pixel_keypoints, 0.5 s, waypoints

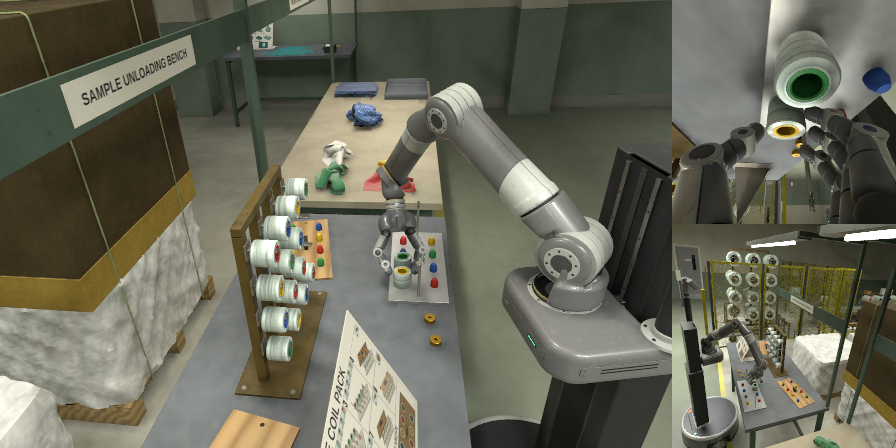R 195 130 1416, 9 100 -2, 100 -9 -1, 59, tips 0 -39 175, 30 34 177, 0 44 179, -30 34 178. Base. Camera 902, -5 -87 -50

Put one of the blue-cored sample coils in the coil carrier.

R552473443534535440563536463t500493500i500509501m500501499r500510500 B500500500
